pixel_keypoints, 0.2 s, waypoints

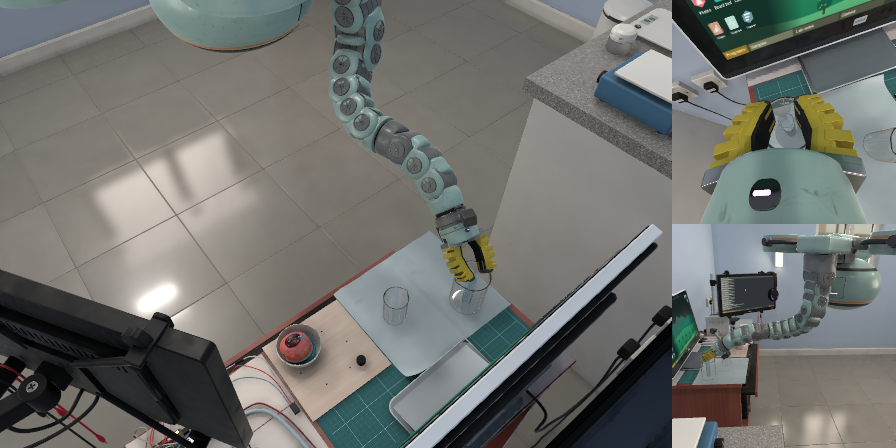R 268 90 989, 39 92 -4, -90 37 -25, 24. Camera 1711, -4 -63 -77

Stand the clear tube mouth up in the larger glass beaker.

R613480496646560495629571497
